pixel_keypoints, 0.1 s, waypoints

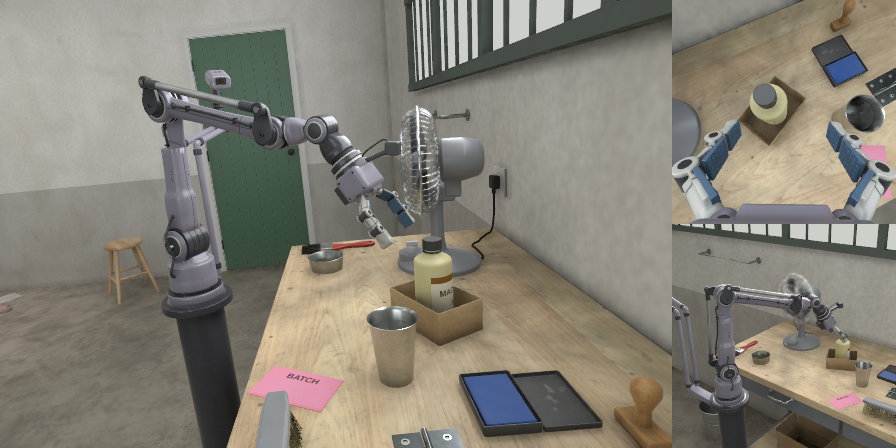R 115 20 762, 59 80 -4, -44 29 -85, 106. Camera 1297, -9 -96 -25

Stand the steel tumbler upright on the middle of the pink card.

R531427387575511410541551402
